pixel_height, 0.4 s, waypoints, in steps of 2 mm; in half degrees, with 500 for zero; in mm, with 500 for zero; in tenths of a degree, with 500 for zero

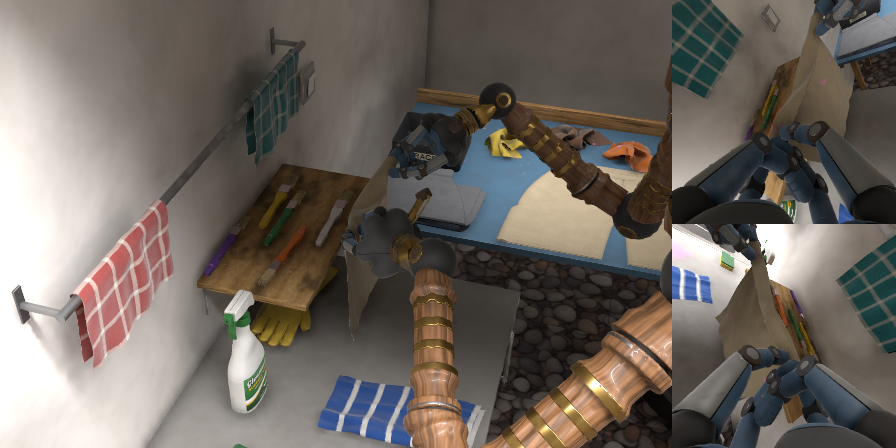R 114 986 1543, -83 39 -40, -44 0 90, 0, tips 0 -4 174, -27 0 110, 0 12 179, 15 0 140. L 35 985 1324, -41 38 83, 90 0 44, 0, tips 0 5 175, -27 0 110, 0 -14 180, 12 0 140. Base. Camera 2206, -1 59 81, 100 1 0

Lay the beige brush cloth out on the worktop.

R439221553508500483500t500502499i501500503m500493496r506500490 L410286553484501492500t500497498i501500504m500508496r506500489 B500500500
